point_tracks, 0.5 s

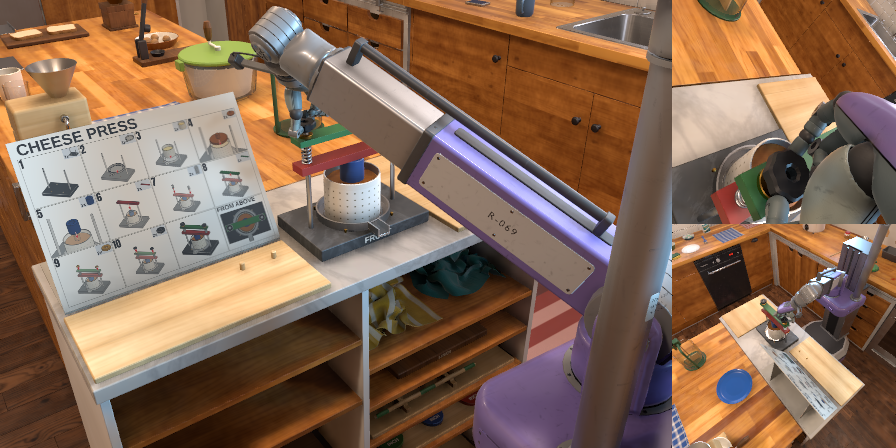R -54 -168 1213, 2 87 50, 41 -46 79, 15, tips 16 23 105, 17 73 105, 7 32 77, -8 29 70, -17 30 60. Camera 698, -3 -86 -50
0: (302.0, 64.8, 1.153)
1: (300.7, 133.5, 1.200)
2: (309.2, 126.7, 1.227)
3: (0.016, 0.023, 0.105)
4: (0.017, 0.073, 0.105)
5: (0.007, 0.032, 0.077)
6: (-0.008, 0.029, 0.070)
7: (-0.017, 0.030, 0.060)

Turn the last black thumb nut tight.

0: (301.9, 64.5, 1.154)
1: (306.0, 134.2, 1.197)
2: (305.3, 125.6, 1.232)
3: (0.016, 0.018, 0.107)
4: (0.016, 0.078, 0.105)
5: (0.007, 0.033, 0.079)
6: (-0.008, 0.029, 0.071)
7: (-0.016, 0.030, 0.061)
